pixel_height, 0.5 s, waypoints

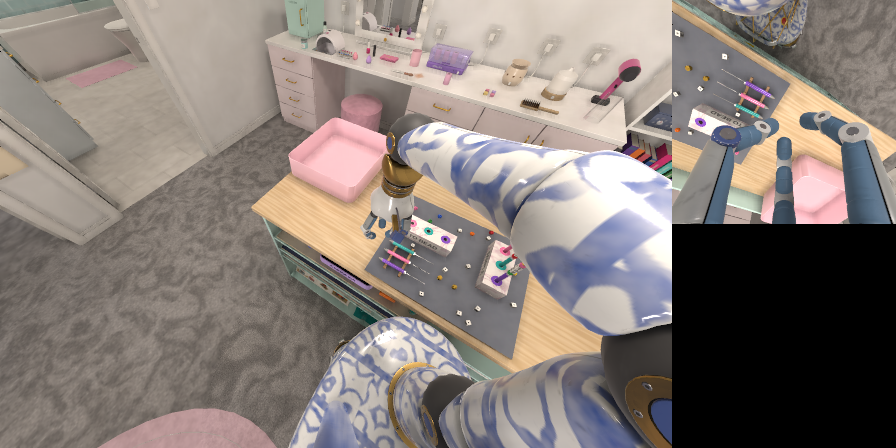R 115 460 294, 0 100 0, -83 0 55, 24, tips 0 -15 147, 25 14 147, -14 8 146. Base. Camera 715, 0 83 56, 100 0 0

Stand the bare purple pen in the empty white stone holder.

R398255093533449528499t500500499i500500501m500500500
